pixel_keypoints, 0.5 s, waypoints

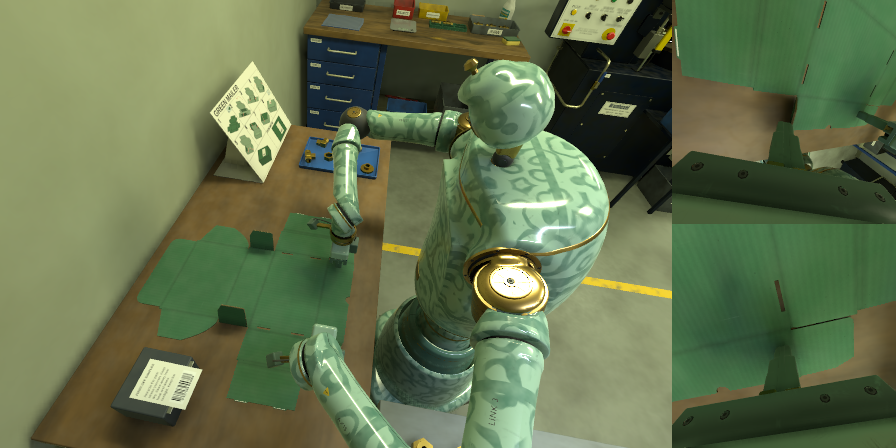R 8 114 972, -7 66 75, 15 -73 67, 0. L -29 282 739, 1 29 96, 17 -94 28, 0. Base. Camera 1609, 7 -67 -74

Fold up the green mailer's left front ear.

R505520505501563504502555504 L493614627492640587490652580 B500500500
